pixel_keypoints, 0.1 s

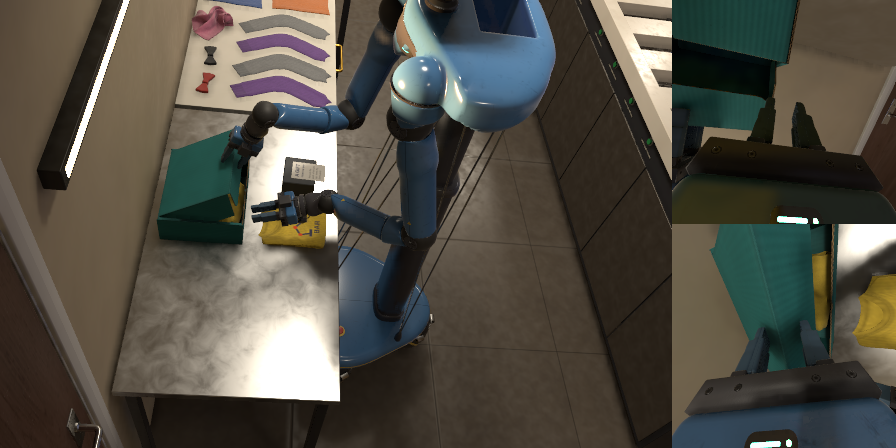R -320 -196 1915, -53 52 67, 85 32 42, 45. L -242 -31 1874, -99 16 0, 13 80 -59, 26. Base. Camera 1653, 13 -60 -79

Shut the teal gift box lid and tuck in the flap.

R413368500388399501404409499 L459471489421493491420475491 B500500500
